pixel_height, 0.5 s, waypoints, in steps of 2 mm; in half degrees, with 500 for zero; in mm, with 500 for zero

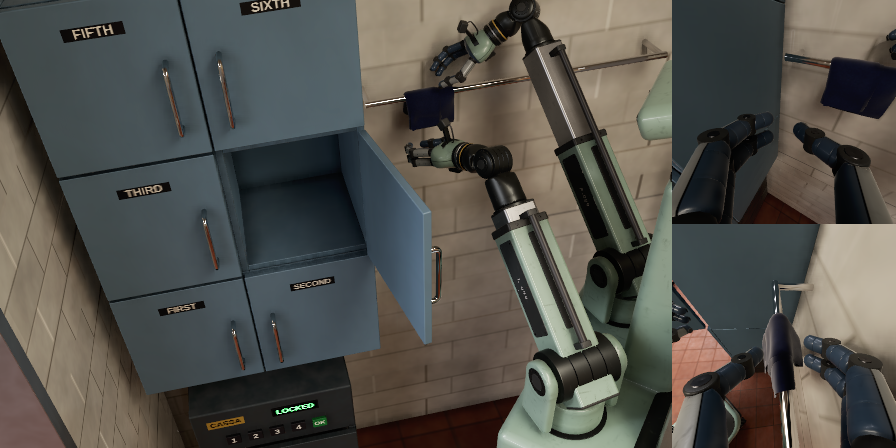R 191 801 1570, -79 62 0, -11 -14 98, 44, tips 0 -31 146, 12 30 147, -12 30 147. L 117 879 1372, -55 30 78, 82 -1 58, 21, tips 0 19 146, 12 -19 146, -12 -19 147. Camera 2299, -5 62 78, 100 9 0

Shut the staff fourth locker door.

R479076752501507520501t500499500i500500500m500500500 L412169709488453492484t500492500i500507500m500509500
